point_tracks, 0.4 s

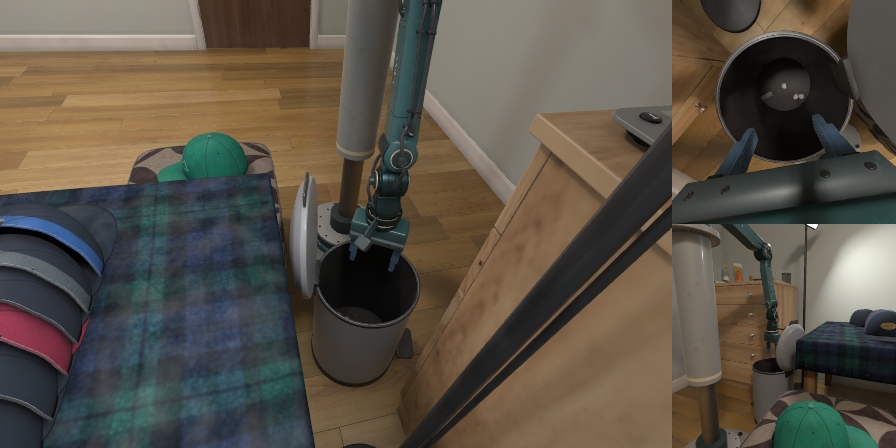R 81 78 766, -7 70 71, -95 -26 16, 77. Camera 1009, 7 -70 -71
0: (380.7, 219.8, 0.681)
1: (393.1, 264.5, 0.758)
2: (350.5, 252.4, 0.774)

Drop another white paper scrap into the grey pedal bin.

0: (389.9, 180.2, 0.610)
1: (410.4, 235.9, 0.686)
2: (347.8, 219.1, 0.706)
